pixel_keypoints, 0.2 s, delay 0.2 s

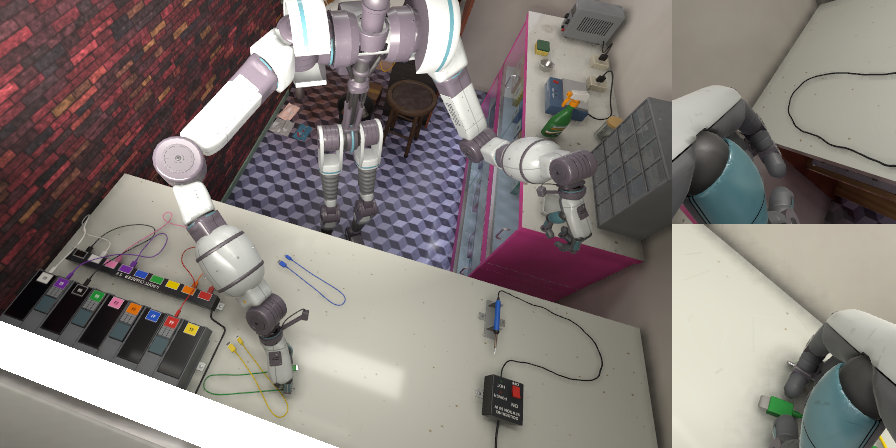R -143 446 1012, 6 50 86, 5 86 -50, 9, tips 24 37 132, 26 79 135, 8 54 93. L 685 52 1048, -4 50 87, -54 -74 40, 2, tips 24 -42 133, 27 -75 135, 9 -54 93. Base. Camera 1102, 5 -50 -86

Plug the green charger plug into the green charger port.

R445708505453710502453721507t500502501i500497501m500500500 L739496500710518501718529498t500500500i499500499m500500501 B500500500
